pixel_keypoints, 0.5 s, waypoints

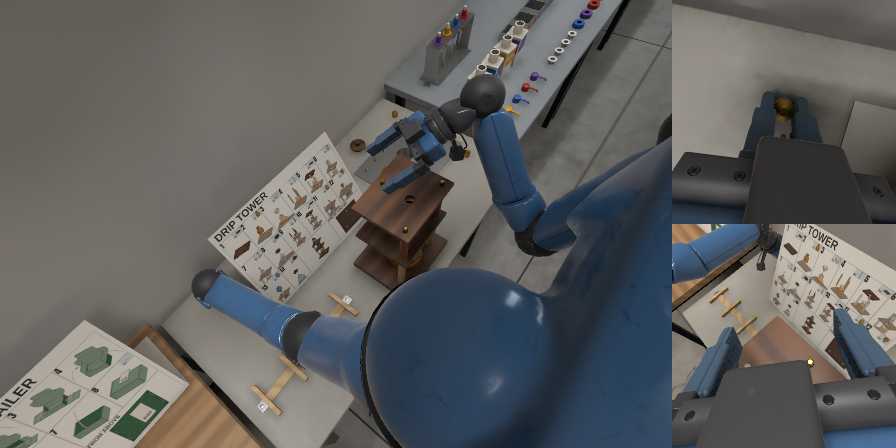R 92 -115 743, -75 50 44, -25 -83 51, 94. L -341 198 1059, -20 25 95, 63 -71 32, 20. Base. Camera 988, -12 -49 -86

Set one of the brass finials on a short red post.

R594362500 L344546317360551337353558344 B500500500
